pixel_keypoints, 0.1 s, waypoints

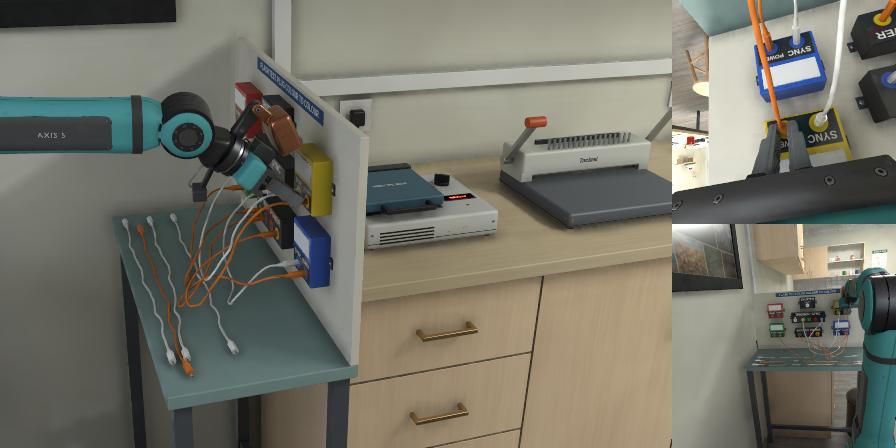R -71 -44 1448, 72 48 50, -34 -38 86, 11. Base. Camera 797, 3 -92 -40

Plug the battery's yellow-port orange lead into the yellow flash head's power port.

R401404500460466497453452503 B500500500
